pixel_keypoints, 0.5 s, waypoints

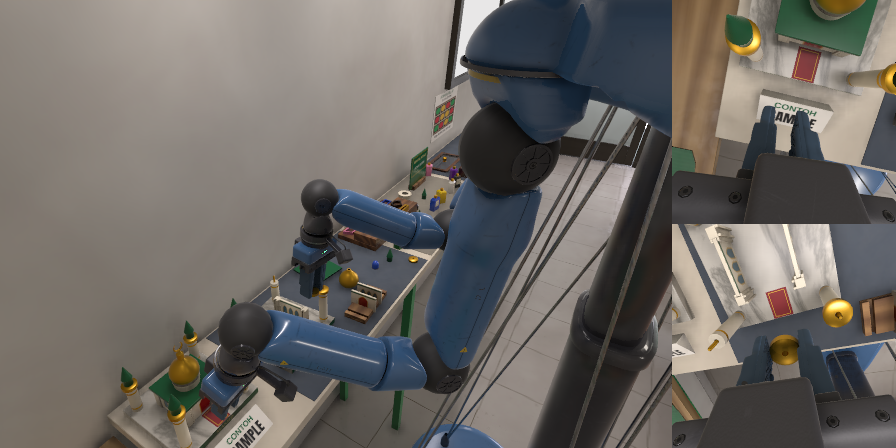R -55 143 940, -10 87 47, 59 -33 74, 27. L -191 310 721, -29 73 62, 49 -44 75, 18. Base. Camera 754, -1 -86 -50

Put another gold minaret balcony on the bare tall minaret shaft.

R445556425446629443453622422 L399714501397756501381780501 B500500500
